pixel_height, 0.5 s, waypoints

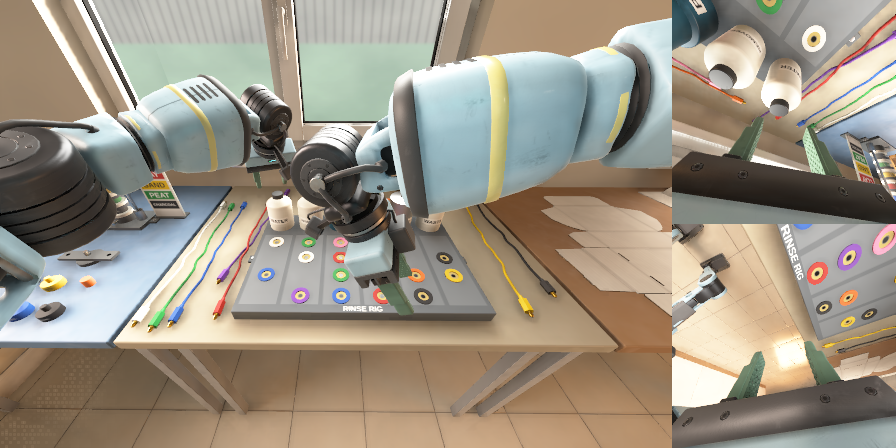R 99 274 206, 50 86 -11, 23 -1 97, 56. L -170 269 540, -21 87 44, -92 -2 -40, 56. Base. Head 3 37. Camera 456, 0 61 79, 100 0 0

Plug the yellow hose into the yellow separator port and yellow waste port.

R401288177500505499500 L271181182502498500500
